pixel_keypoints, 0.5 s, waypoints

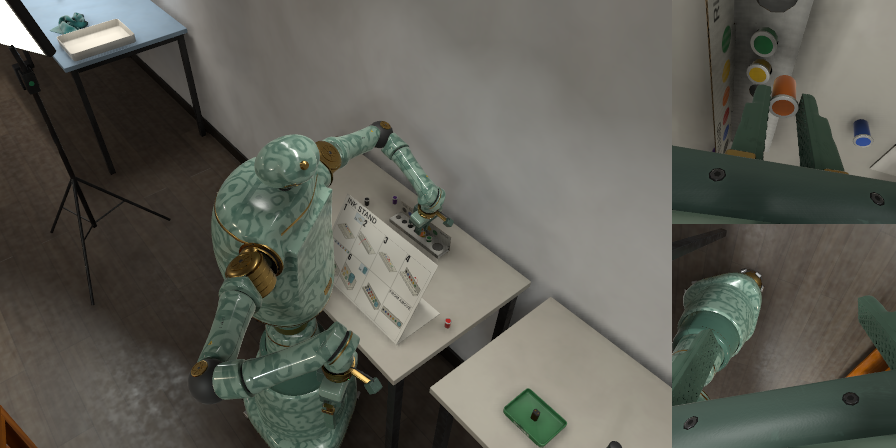R 9 387 1282, 3 72 70, -34 66 -67, 110. L 303 18 2060, -3 51 86, -78 53 -34, 22. Base. Camera 1541, -3 -72 -70

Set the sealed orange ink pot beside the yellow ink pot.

R502716500 L584468517576498518582491516 B500500500
